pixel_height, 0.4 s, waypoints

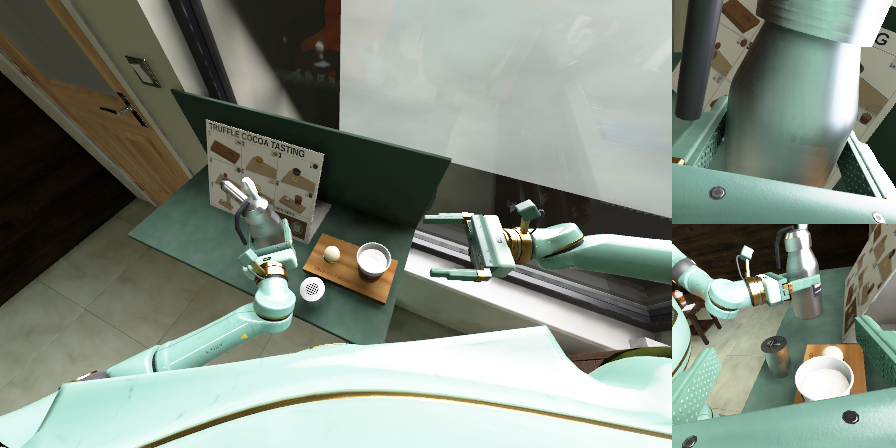R 193 388 222, -98 17 12, 12 -1 99, 110. L -173 477 318, -24 9 97, 96 -9 25, 79. Base. Head -6 55. Camera 661, 0 82 57, 100 0 0

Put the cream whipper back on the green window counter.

R432243273500500500500 L256238128498497508483 B500500500
